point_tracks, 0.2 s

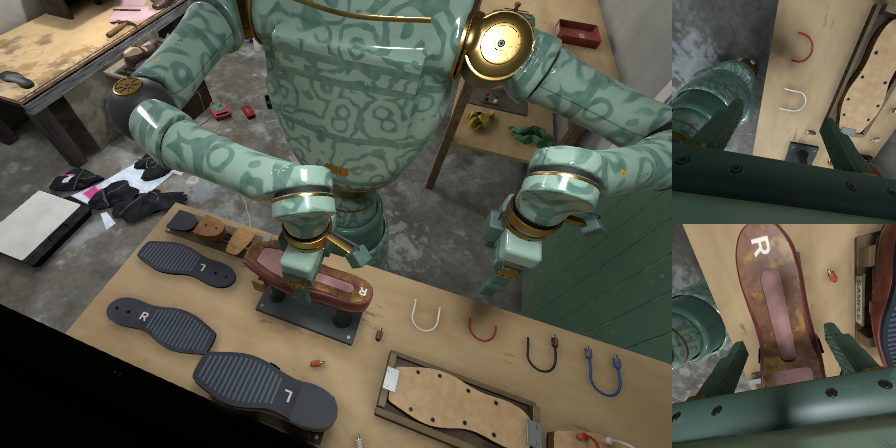R -37 87 580, 2 59 81, -32 77 -55, 88. L 264 70 567, -3 58 81, -34 76 -56, 88. Base. Camera 1498, 3 -58 -81
0: (307.8, 234.3, 0.483)
1: (324.1, 248.0, 0.610)
2: (302.0, 300.4, 0.550)
10: (524.3, 222.7, 0.470)
11: (486.8, 291.2, 0.537)
12: (491.7, 239.1, 0.597)
base: (0.000, 0.000, 0.000)

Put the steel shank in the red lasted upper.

0: (307.2, 226.0, 0.465)
1: (324.2, 241.8, 0.592)
2: (301.4, 295.4, 0.532)
10: (524.3, 222.8, 0.470)
11: (486.8, 291.2, 0.537)
12: (491.7, 239.2, 0.597)
